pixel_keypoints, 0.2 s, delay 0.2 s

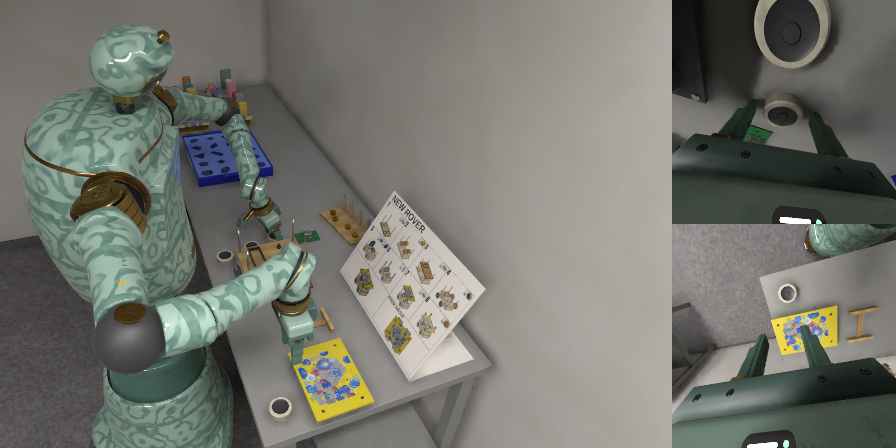R -87 246 979, -5 81 58, -39 -55 73, 45. L -199 37 1596, 20 68 71, -55 -52 65, 74. Base. Camera 1008, 6 -80 -59

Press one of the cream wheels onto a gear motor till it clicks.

R455619500 L427477500434508493442523508 B500500500
